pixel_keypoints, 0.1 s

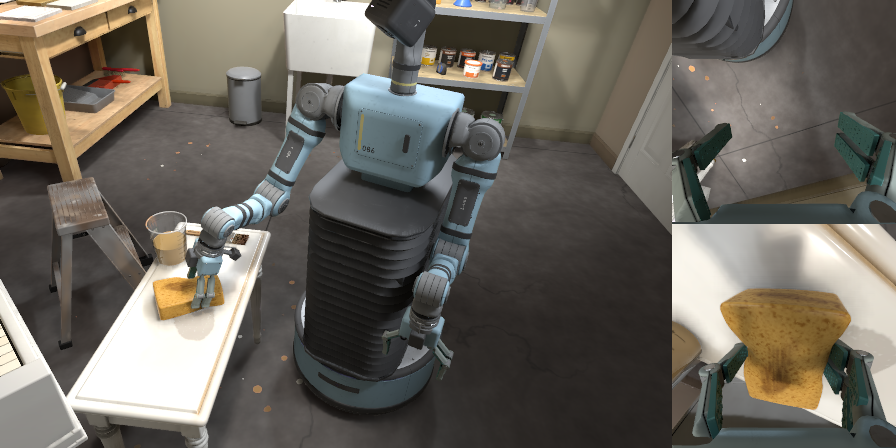R -366 169 1203, -39 74 55, 42 67 -61, 89. L 178 322 1071, -7 82 57, 91 29 -30, 120. Camera 1382, 7 -82 -57

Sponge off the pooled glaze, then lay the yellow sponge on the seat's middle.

R371546503355572501364616505 L584651500
